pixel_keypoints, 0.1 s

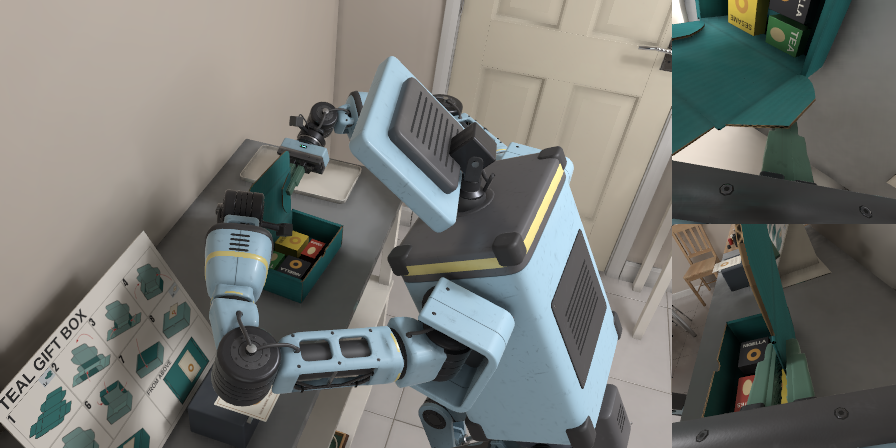R -114 -83 1611, -38 82 -43, -92 -27 30, 7. L -201 30 1448, -16 26 95, -37 88 -31, 0. Base. Camera 1975, 5 -77 -63

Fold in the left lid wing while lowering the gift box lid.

R471386500453447501446443500 L414509497412531500417515499 B500500500
